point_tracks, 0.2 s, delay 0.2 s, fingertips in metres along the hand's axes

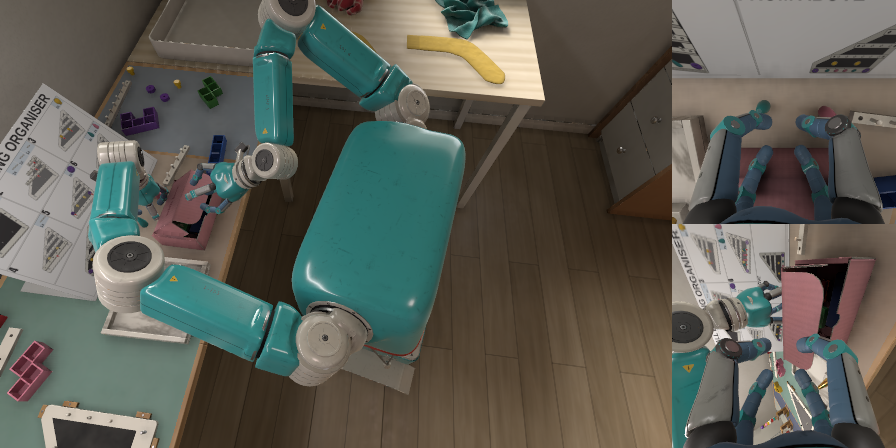R -302 -67 784, -86 26 44, 35 93 14, 41, tips 0 -27 123, 27 0 123, 0 27 123, -27 0 123. L -478 -45 902, -21 41 89, -60 -77 22, 40, tips 0 26 123, 26 0 123, 0 -27 123, -26 0 123. Base. Camera 1602, 0 -45 -89
0: (239.0, 175.9, 0.731)
1: (193.6, 180.1, 0.779)
2: (204.6, 205.7, 0.788)
3 thumb: (0.000, -0.027, 0.123)
4 index: (0.027, 0.000, 0.123)
5 middle: (0.000, 0.027, 0.123)
6 ring: (-0.027, 0.000, 0.123)
10: (134.4, 181.2, 0.796)
11: (142.6, 196.7, 0.909)
12: (153.8, 214.6, 0.895)
13 thumb: (0.000, 0.026, 0.123)
14 index: (0.026, 0.000, 0.123)
15 middle: (0.000, -0.027, 0.123)
16 ring: (-0.026, 0.000, 0.123)
base: (0.000, 0.000, 0.000)

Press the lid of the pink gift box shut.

0: (224.3, 180.5, 0.754)
1: (182.2, 185.1, 0.806)
2: (193.3, 209.9, 0.813)
10: (134.2, 181.2, 0.796)
11: (142.5, 196.8, 0.909)
12: (153.7, 214.5, 0.896)
15 middle: (0.000, -0.027, 0.122)
16 ring: (-0.027, 0.000, 0.123)
